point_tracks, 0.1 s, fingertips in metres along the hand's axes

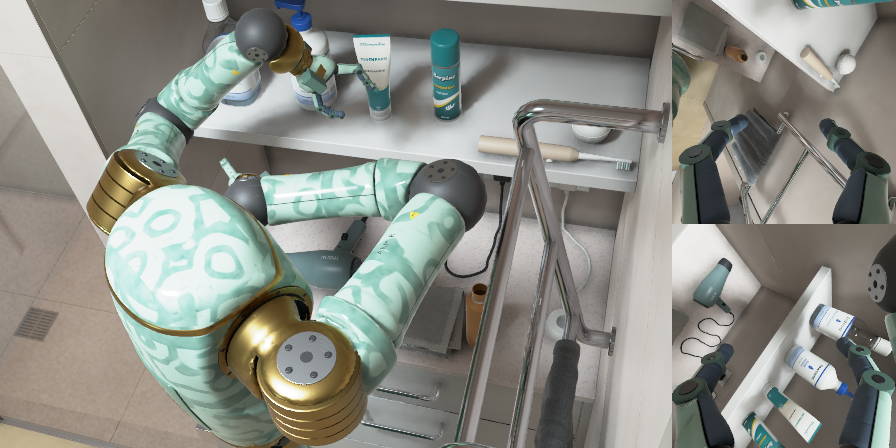R -134 -55 1216, -17 -17 97, -58 -78 -23, 72, tips 0 -41 96, 0 42 97. L 25 -173 1177, 70 39 60, 69 -59 -42, 50, tips 0 31 96, 0 -30 97. Camera 1465, -13 -62 -77
0: (247.2, 196.3, 1.099)
1: (261.2, 210.0, 1.227)
2: (222.1, 159.7, 1.205)
3 thumb: (0.000, -0.041, 0.096)
4 index: (0.000, 0.042, 0.097)
10: (290.1, 55.1, 1.105)
11: (370.9, 82.2, 1.162)
12: (335.9, 114.7, 1.192)
13 thumb: (0.000, 0.031, 0.096)
14 index: (0.000, -0.030, 0.097)

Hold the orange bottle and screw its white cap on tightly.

0: (256.0, 200.5, 1.141)
1: (257.9, 211.3, 1.269)
2: (232.9, 156.0, 1.241)
3 thumb: (0.000, -0.042, 0.097)
4 index: (0.000, 0.041, 0.097)
10: (294.2, 59.9, 1.118)
11: (370.2, 87.4, 1.183)
12: (336.8, 123.6, 1.201)
14 index: (0.000, -0.031, 0.096)
